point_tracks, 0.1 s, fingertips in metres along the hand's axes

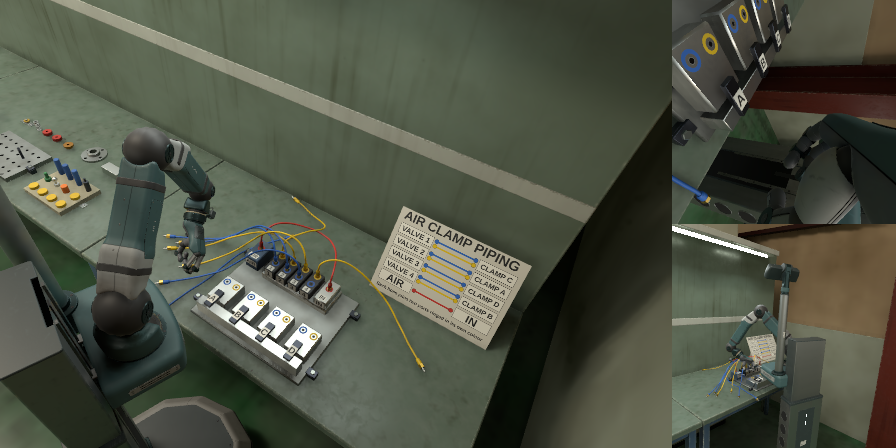R -458 127 1244, -63 76 18, 58 61 -55, 16, tips 17 25 107, 18 68 108, 6 44 74. Base. Camera 1156, 9 -71 -70
0: (203.0, 235.4, 1.223)
1: (177.4, 262.0, 1.254)
2: (182.0, 270.0, 1.234)
3 thumb: (0.017, 0.025, 0.107)
4 index: (0.018, 0.068, 0.108)
5 middle: (0.006, 0.044, 0.074)
base: (0.000, 0.000, 0.000)

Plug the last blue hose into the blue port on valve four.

0: (201.6, 235.5, 1.220)
1: (176.2, 262.3, 1.251)
2: (180.8, 270.3, 1.232)
4 index: (0.018, 0.068, 0.107)
5 middle: (0.006, 0.044, 0.073)
base: (-0.038, 0.000, 0.001)
